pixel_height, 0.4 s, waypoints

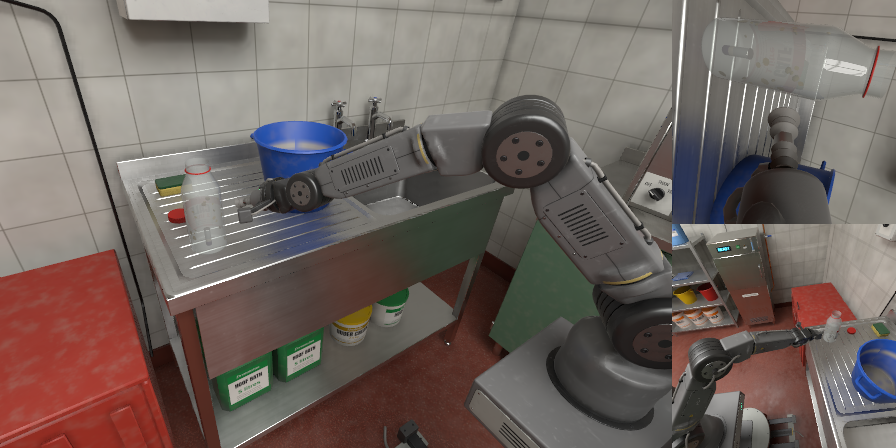R -183 387 681, -80 43 42, -47 -88 -1, 40. Base. Camera 534, 3 53 85, 100 -6 0

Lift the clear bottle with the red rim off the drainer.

R224224092503517539500 B500500500
